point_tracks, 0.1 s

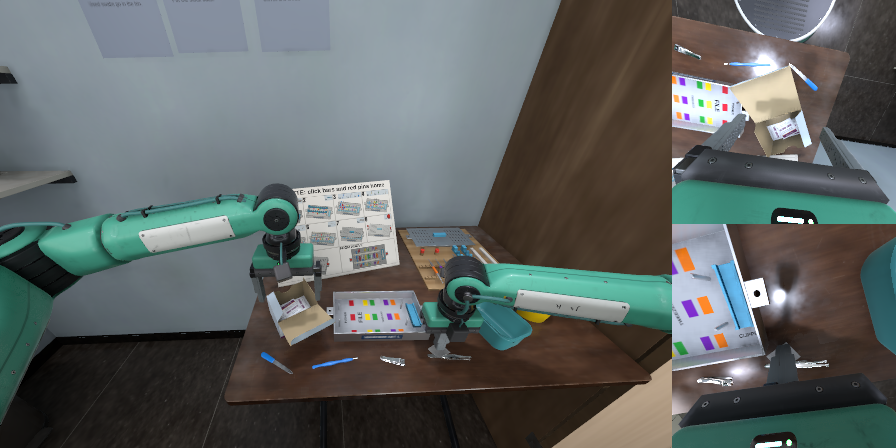R 247 285 535, 0 86 51, 100 0 0, 0. L -101 154 489, 0 86 50, -100 2 -4, 110. Base. Camera 1299, 0 -86 -50
0: (451.9, 309.1, 0.473)
1: (434.4, 342.5, 0.535)
2: (442.8, 342.4, 0.535)
10: (282.6, 249.0, 0.429)
11: (258.9, 294.2, 0.487)
12: (318.8, 292.4, 0.492)
base: (0.000, 0.000, 0.000)

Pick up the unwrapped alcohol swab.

0: (453.1, 307.1, 0.479)
1: (435.6, 340.3, 0.540)
2: (443.9, 340.3, 0.540)
10: (282.5, 249.0, 0.429)
11: (258.9, 294.2, 0.487)
12: (318.8, 292.4, 0.492)
